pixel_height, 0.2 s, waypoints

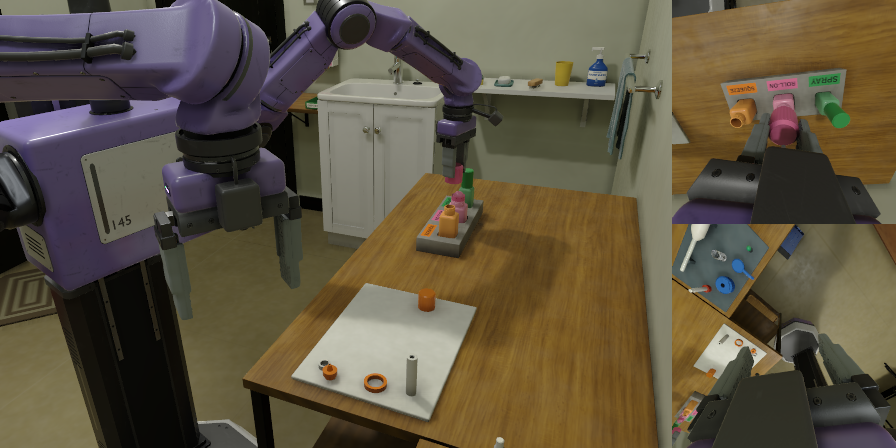R -101 265 433, 0 100 0, -89 0 -46, 94. L 265 435 1205, 0 100 0, 67 0 74, 39. Base. Camera 595, -1 43 90, 100 3 0

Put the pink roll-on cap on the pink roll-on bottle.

R237285329500498499500 L454168160500499500495 B500500500
